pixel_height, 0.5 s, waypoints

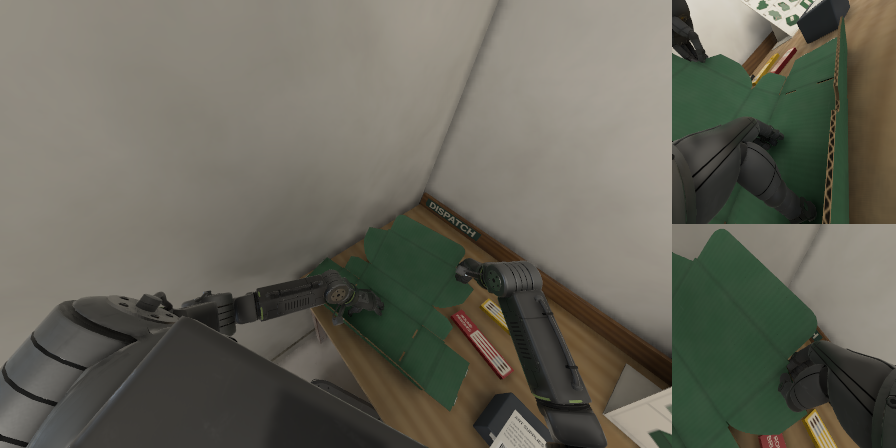R 346 594 293, -19 98 -4, 41 12 91, 0, tips 16 50 92, 17 59 105, 3 61 103, -10 70 102, -24 72 92. L 94 745 254, 3 100 -2, -100 3 -5, 81, tips 15 9 102, 18 -89 104, 3 -90 105, -11 -90 102, -24 -88 86. Base. Head 24 49. Camera 758, 0 76 65, 100 0 0

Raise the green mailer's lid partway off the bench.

R459267151476521518500t498497507i500496498m501493501r500488500l500488500 L363313007499500501490t499498500m500507502 B500500500
